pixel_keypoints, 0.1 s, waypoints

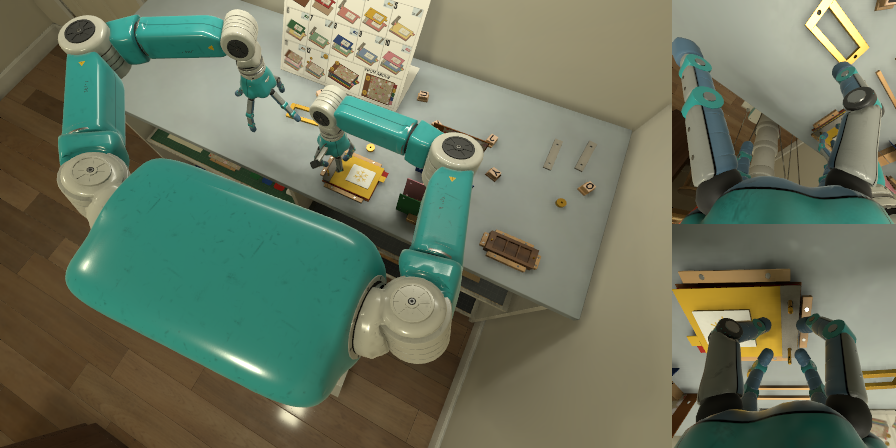R -1 -177 913, 6 37 93, -28 -89 37, 42, tips 0 -28 123, 27 0 123, 0 28 123, -27 0 123. L -179 -303 855, 7 34 94, 48 -83 27, 124, tips 0 69 123, 93 0 111, 0 -69 123, -95 0 110. Base. Camera 845, -6 -34 -94

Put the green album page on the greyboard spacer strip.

R524373433522423449516400440t500507498i490500497m500489497r511500497 L418273499446297498417355501t500499500i504500497m500500500r498500498 B500500500
